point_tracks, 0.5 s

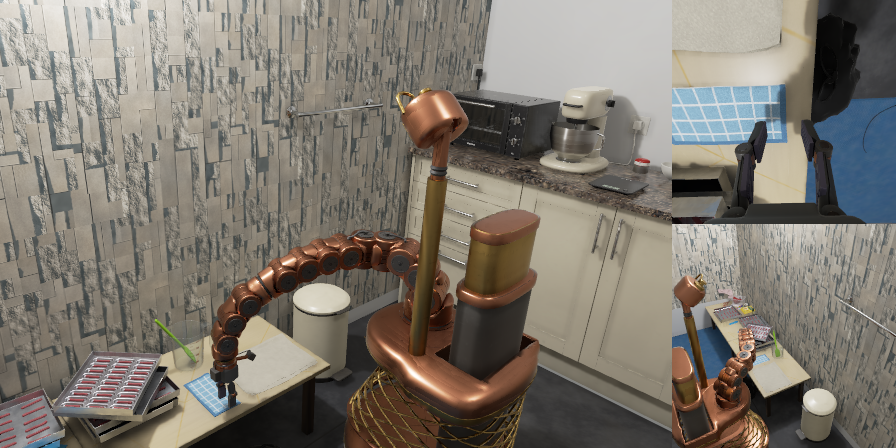R -345 552 1696, -4 93 37, 69 29 -66, 44. Camera 1196, 5 -93 -37
0: (224.6, 365.6, 1.651)
1: (220.4, 391.9, 1.717)
2: (231.7, 402.2, 1.674)

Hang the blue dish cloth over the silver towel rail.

0: (224.0, 368.9, 1.660)
1: (219.5, 394.8, 1.725)
2: (230.7, 405.2, 1.683)
